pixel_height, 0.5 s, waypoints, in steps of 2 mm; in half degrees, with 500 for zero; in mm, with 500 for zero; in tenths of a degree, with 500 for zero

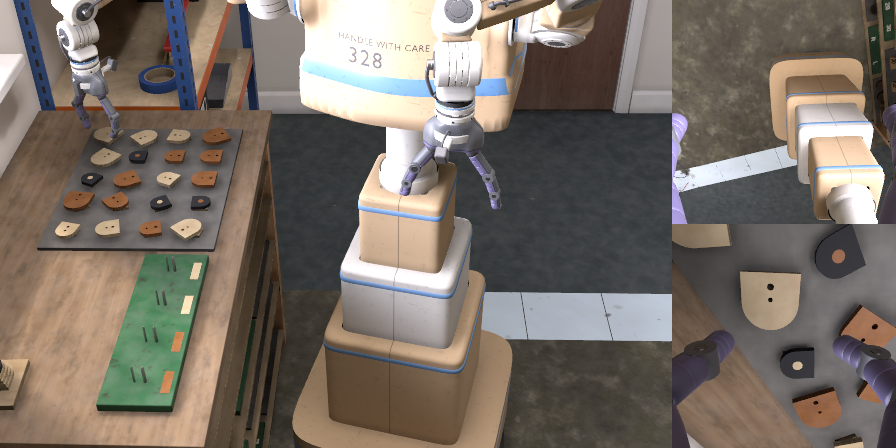R -567 1112 1812, 1 100 0, 83 -1 -56, 66, tips 0 -41 146, 0 41 147. L 155 899 1232, 0 100 0, -96 0 29, 126, tips 0 75 146, 0 -74 147. Base. Camera 2022, -2 61 79, 100 3 0

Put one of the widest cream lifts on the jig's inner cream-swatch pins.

R095125455500500501501t500499500i500500500 L450194562500500500500 B500500500
